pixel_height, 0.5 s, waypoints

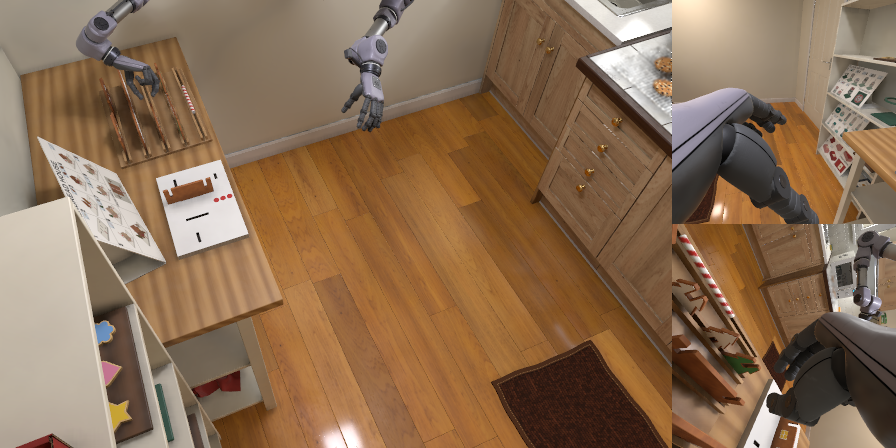R -632 1239 1422, 23 82 -53, 91 0 41, 24, tips 15 27 124, 22 67 125, 5 66 125, -11 40 66, -27 38 59. L 44 1181 1247, -50 72 -47, -44 25 86, 96, tips 15 12 123, 26 -105 124, 5 -106 125, -16 -106 122, -40 -102 103. Base. Camera 1425, -1 81 58, 100 1 0

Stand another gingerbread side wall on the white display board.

R153111106500500500501t500500500i500500500m500499500r500500500l500500500 L352116244 B500500500
